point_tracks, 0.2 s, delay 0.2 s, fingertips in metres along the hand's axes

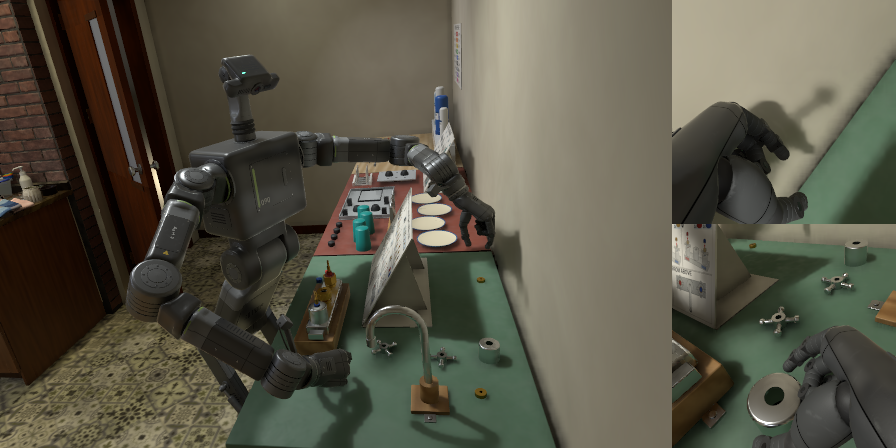R -17 331 1096, -8 38 92, 97 -17 15, 45, tips 15 5 124, 15 88 125, 6 43 73, -10 40 62, -22 40 57. L 381 51 1250, 11 93 36, -84 -11 54, 21, tips 15 -22 124, 15 -72 125, 6 -43 75, -10 -40 66, -21 -39 60. Base. Camera 747, -11 -92 -36
0: (331.4, 357.7, 0.986)
1: (314.2, 366.6, 1.091)
2: (341.4, 360.6, 1.101)
3 thumb: (0.015, 0.005, 0.124)
4 index: (0.015, 0.088, 0.125)
5 middle: (0.006, 0.043, 0.073)
6 ring: (-0.010, 0.040, 0.062)
7 little: (-0.022, 0.040, 0.057)
10: (477.0, 199.9, 1.207)
11: (469.4, 241.1, 1.261)
12: (484.7, 243.2, 1.239)
13 thumb: (0.015, -0.022, 0.124)
14 index: (0.015, -0.072, 0.125)
15 middle: (0.006, -0.043, 0.075)
16 ring: (-0.010, -0.040, 0.066)
17 little: (-0.021, -0.039, 0.060)
base: (0.000, 0.000, 0.000)

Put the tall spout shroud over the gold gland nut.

0: (326.1, 336.2, 1.010)
1: (313.6, 365.5, 1.092)
2: (340.8, 359.6, 1.101)
5 middle: (0.006, 0.043, 0.074)
6 ring: (-0.010, 0.040, 0.066)
7 little: (-0.021, 0.040, 0.058)
10: (476.8, 199.7, 1.207)
11: (469.2, 241.0, 1.261)
12: (484.5, 243.0, 1.239)
15 middle: (0.006, -0.044, 0.075)
